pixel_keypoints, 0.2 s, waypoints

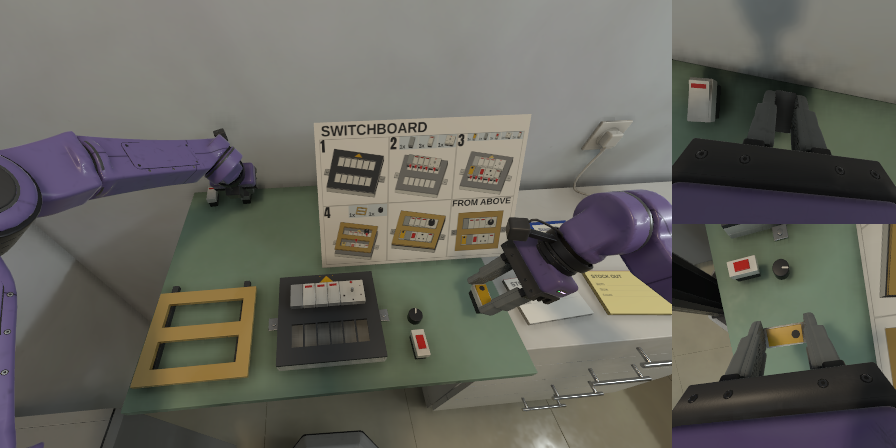R 253 120 502, -50 59 64, -5 -76 65, 44. L -238 -94 765, -6 14 99, 99 -8 7, 21. Base. Camera 554, 0 -66 -76

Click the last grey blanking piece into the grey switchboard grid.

R713549500652625507640582494 L394418487412440488403441490 B500500500
